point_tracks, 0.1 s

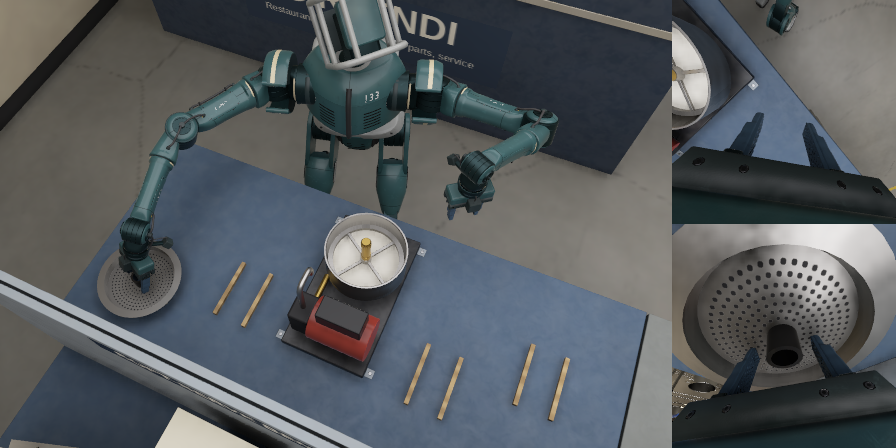R -564 156 1633, -22 66 72, 64 66 -40, 72. L 330 -31 1492, 3 47 88, 98 -20 7, 55. Base. Camera 1509, -4 -48 -88
0: (135.6, 251.6, 1.547)
1: (128.7, 266.7, 1.652)
2: (145.0, 289.2, 1.614)
10: (469.8, 187.0, 1.387)
11: (475.8, 208.3, 1.495)
12: (447.8, 214.1, 1.490)
base: (0.000, 0.000, 0.000)

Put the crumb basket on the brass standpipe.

0: (135.6, 251.7, 1.547)
1: (128.7, 266.8, 1.652)
2: (144.9, 289.3, 1.615)
10: (474.8, 186.1, 1.387)
11: (480.6, 207.4, 1.496)
12: (452.7, 213.2, 1.491)
